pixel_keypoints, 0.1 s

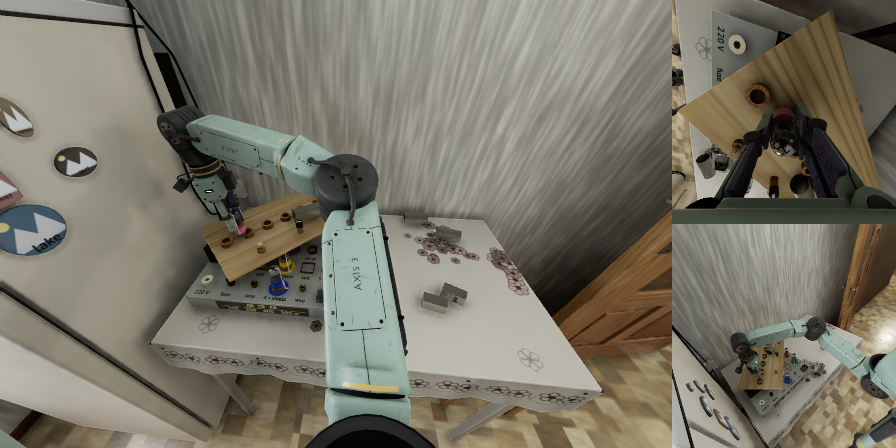R -279 -8 609, 9 76 65, -18 -63 76, 27. Base. Head 20 38. Camera 563, 0 -79 -62

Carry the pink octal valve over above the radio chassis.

R376438490396502499397490486 B500500500
